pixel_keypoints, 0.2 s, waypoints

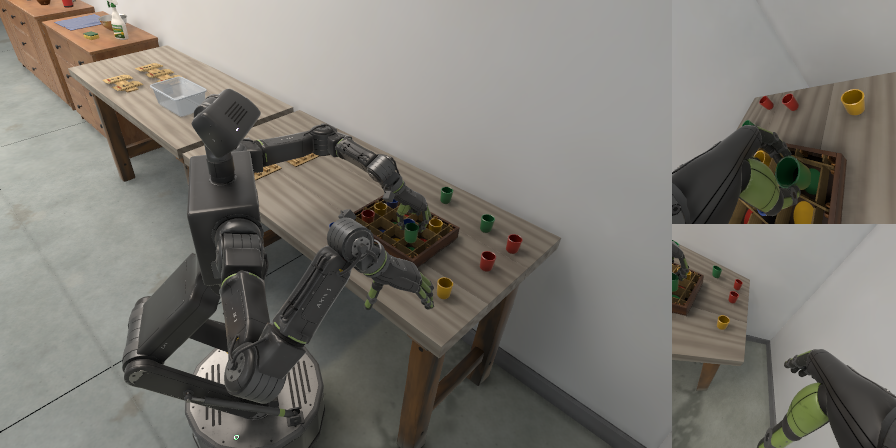R 124 158 967, 0 79 62, 98 -13 17, 96, tips 15 -12 123, 21 106 124, 4 106 125, -13 107 122, -28 104 102. L 234 8 1443, 1 79 61, -100 -2 4, 37, tips 15 -21 124, 24 -73 125, 6 -72 125, -10 -42 57, -22 -41 52. Base. Camera 1012, 0 -79 -62

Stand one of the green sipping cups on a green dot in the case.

R563548500 L579457504568505504581505504t500493499i499503500m500504499r500500500l501500500 B500500500
